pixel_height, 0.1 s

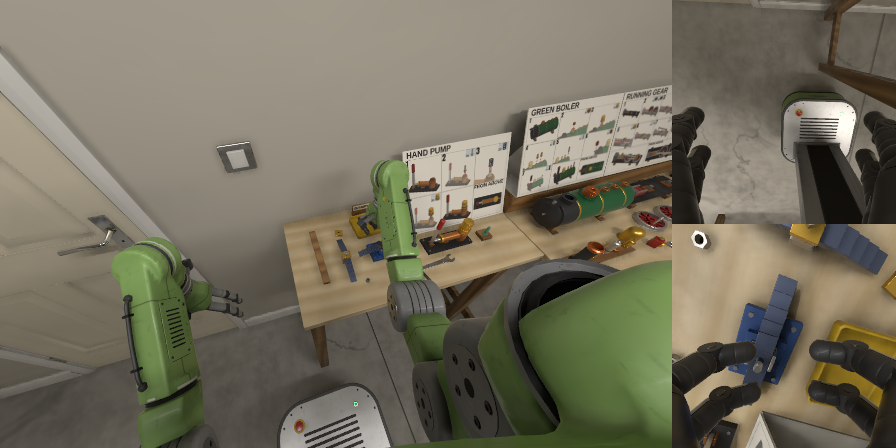R 135 640 477, 0 100 0, -62 0 79, 38, tips 18 -28 131, 18 26 130, -18 27 131, -18 -27 130. L -321 614 210, 0 100 0, 95 0 30, 126, tips 18 74 147, 18 -74 147, -18 -74 147, -18 74 147. Base. Camera 708, 0 77 64, 100 0 0

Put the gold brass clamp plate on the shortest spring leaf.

R366233064500450500499t500500500i500500500m500500500r500500500 L207314094 B500500500
